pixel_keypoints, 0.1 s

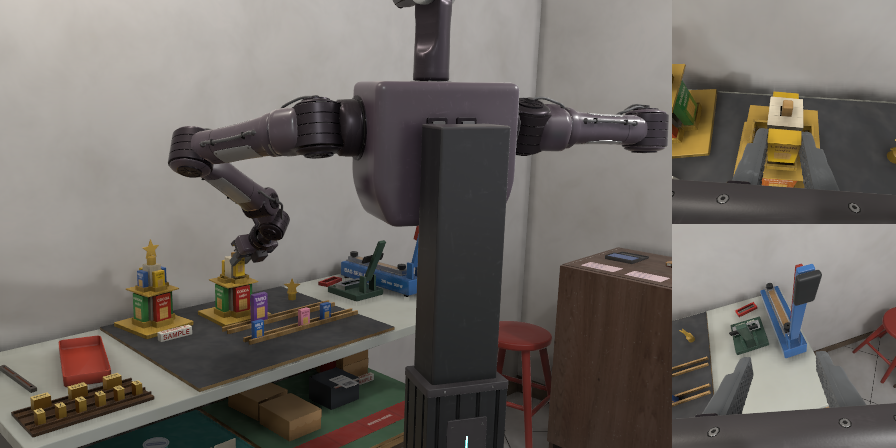R 334 -97 1942, -37 42 83, 90 -7 43, 59. L -263 99 1917, -51 48 71, 77 -12 63, 29. Base. Camera 653, 1 -98 -19

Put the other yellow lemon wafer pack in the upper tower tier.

R641415500 L423526501409555500397558502 B500500500
